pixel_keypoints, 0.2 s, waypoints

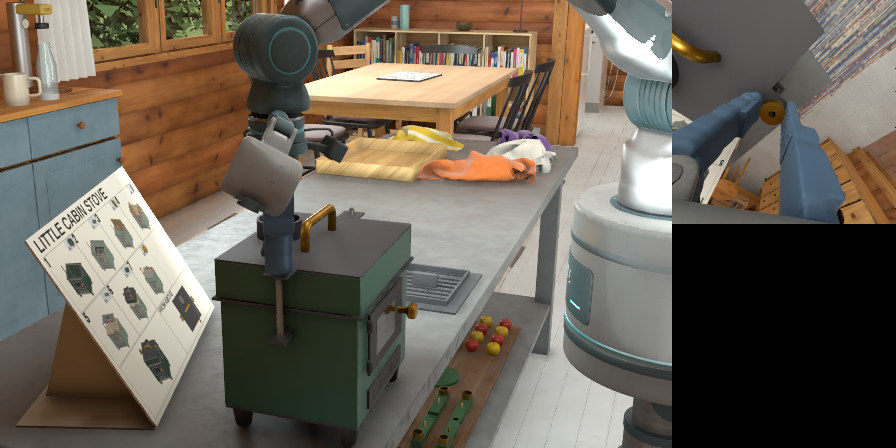R -68 45 997, 0 96 28, 13 28 -95, 28. Base. Camera 590, 0 -96 -29

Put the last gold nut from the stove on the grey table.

R446406504444549489454556519 B500500500
